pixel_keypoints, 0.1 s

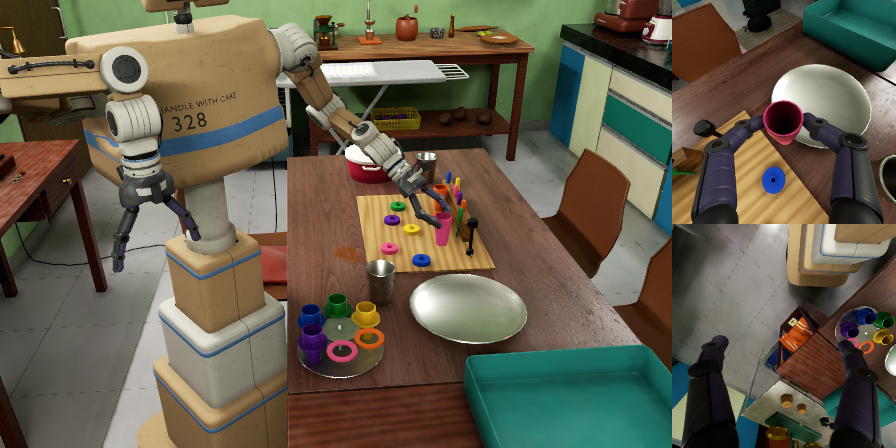R -311 43 1028, 2 88 48, 74 -34 59, 126, tips 0 -74 146, 0 74 147. L 268 -13 1490, 64 76 -12, -60 40 -69, 38, tips 0 27 146, 0 -27 146. Base. Camera 882, -2 -88 -48

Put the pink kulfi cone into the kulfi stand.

R311442500283558500359513500 L571446478594509475604499466t500486496i500520494
